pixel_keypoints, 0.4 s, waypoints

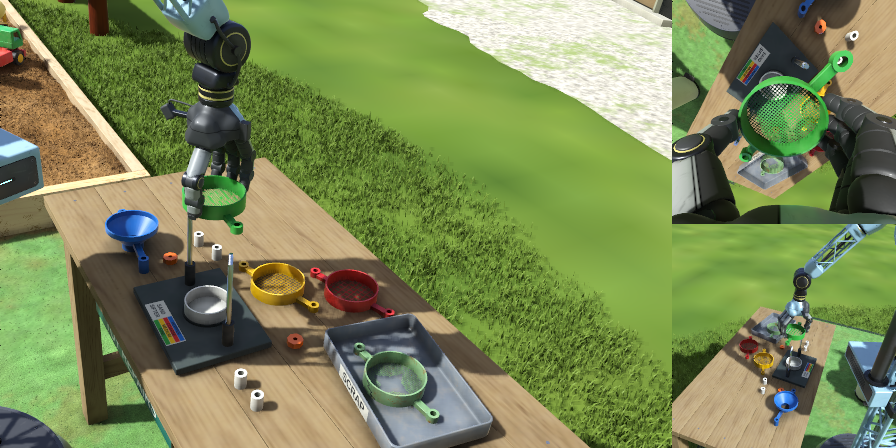R -224 -60 1237, -11 85 52, 35 -46 82, 108, tips 0 -67 176, 30 58 178, 0 64 178, -30 58 178. Base. Camera 1652, 12 -85 -52

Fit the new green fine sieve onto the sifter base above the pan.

R377372499360481503391442495t500523500i500491500m500484500r500489499 B500500500
